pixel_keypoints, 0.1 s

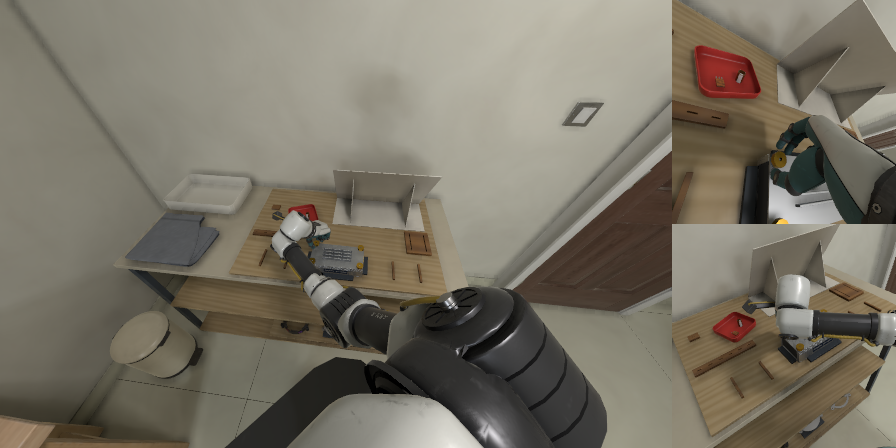R -77 72 881, 1 70 71, 53 -61 60, 29, tips 15 24 124, 25 68 125, 6 69 125, -10 42 58, -22 41 53. Base. Head -39 45. Camera 760, 0 -70 -71

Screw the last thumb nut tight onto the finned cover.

R477493500478535492481517507t500499500i499501500m500500500r500498504l500500503 B500500500
